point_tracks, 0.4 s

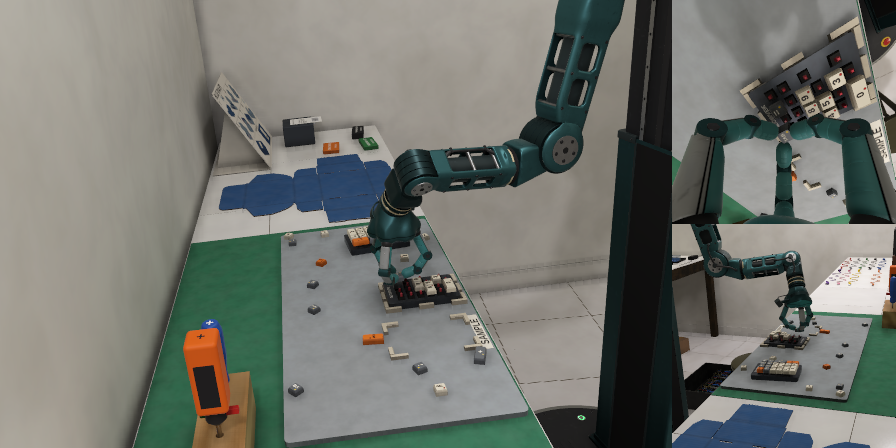R 118 105 1268, 10 91 39, 57 27 -78, 17, tips 0 -16 136, 14 8 137, -15 9 136. Base. Camera 663, -9 -91 -39
0: (392.6, 220.3, 1.221)
1: (390.4, 274.3, 1.282)
2: (402.6, 280.7, 1.254)
3: (0.000, -0.016, 0.136)
4: (0.014, 0.008, 0.137)
5: (-0.015, 0.009, 0.136)
base: (0.000, 0.000, 0.000)

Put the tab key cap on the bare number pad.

0: (393.5, 226.7, 1.226)
1: (393.9, 281.4, 1.282)
2: (400.8, 285.4, 1.265)
3: (0.000, -0.011, 0.133)
4: (0.007, 0.004, 0.132)
5: (-0.008, 0.005, 0.131)
